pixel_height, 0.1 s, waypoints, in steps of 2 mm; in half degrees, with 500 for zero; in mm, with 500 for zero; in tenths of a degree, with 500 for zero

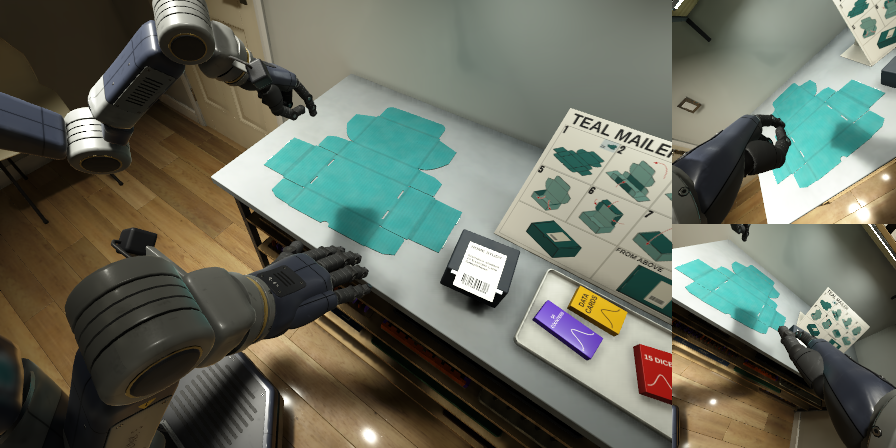R -61 414 169, 0 100 0, 68 0 73, 31, tips 62 99 77, 26 141 101, 5 149 106, -17 138 104, -38 118 91. L -108 399 527, 0 100 0, -68 0 -74, 0, tips 33 -78 94, 29 -110 122, 6 -40 64, -10 -38 59, -22 -37 55. Base. Camera 1505, -2 80 59, 100 3 0

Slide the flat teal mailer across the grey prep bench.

R296310546500500500494t496497506i501492507m500483512r500492506l499501499 L283123553500500500500t500500500i500500500m500500500r500500500l500500500 B500500500
